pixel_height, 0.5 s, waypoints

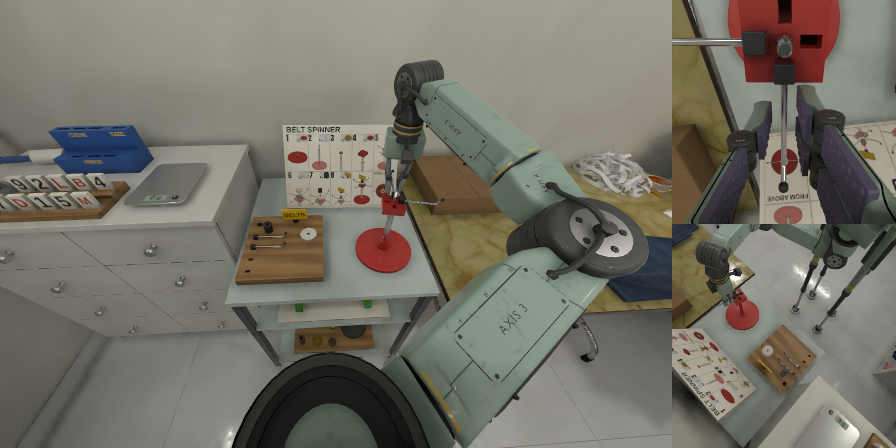R 160 362 510, 0 100 4, -99 0 12, 19. Base. Head -3 45. Camera 586, 0 71 70, 100 0 0

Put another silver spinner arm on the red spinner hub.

R394176248500500500500 B500500500 E501500
